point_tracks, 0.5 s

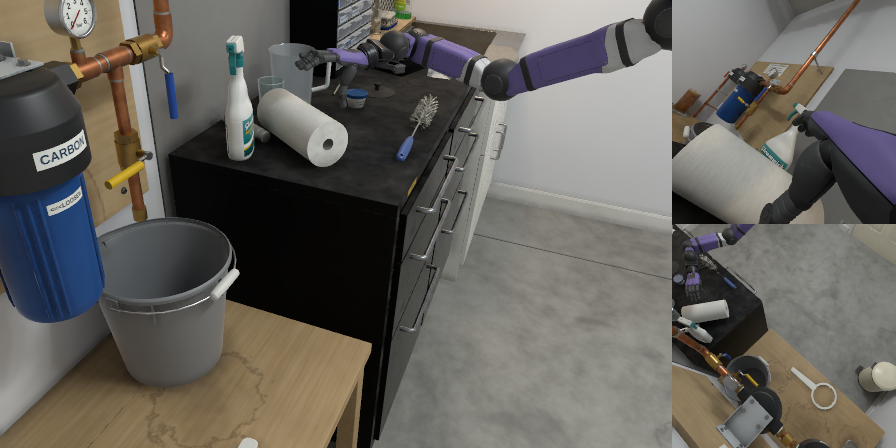R -32 -317 1312, -58 81 4, -58 -38 -72, 93, tips 15 -32 110, 21 123 106, 4 125 110, -13 125 107, -30 119 84. Base. Camera 1535, 4 -84 -54
0: (351.0, 46.7, 1.308)
1: (335.4, 101.6, 1.353)
2: (306.5, 75.0, 1.272)
3: (0.015, -0.032, 0.110)
4: (0.021, 0.123, 0.106)
5: (0.004, 0.125, 0.110)
6: (-0.013, 0.125, 0.107)
7: (-0.030, 0.119, 0.084)
base: (0.000, 0.000, 0.000)

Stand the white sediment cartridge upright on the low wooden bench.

0: (334.3, 65.7, 1.308)
1: (325.4, 120.3, 1.364)
2: (292.2, 100.9, 1.286)
3: (0.016, -0.011, 0.121)
4: (0.021, 0.114, 0.110)
5: (0.004, 0.118, 0.113)
6: (-0.013, 0.121, 0.110)
7: (-0.029, 0.115, 0.088)
